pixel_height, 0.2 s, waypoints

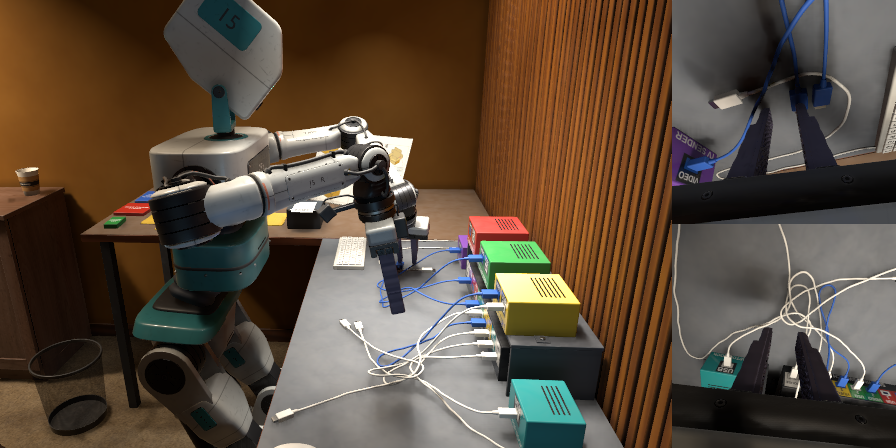R 100 446 842, 21 98 0, 2 0 100, 30. L 197 607 1409, 14 87 48, -96 0 28, 30. Base. Camera 634, -1 33 94, 100 2 0

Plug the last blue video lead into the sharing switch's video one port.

R395300188500500500500 L409258024500500500499 B500500500
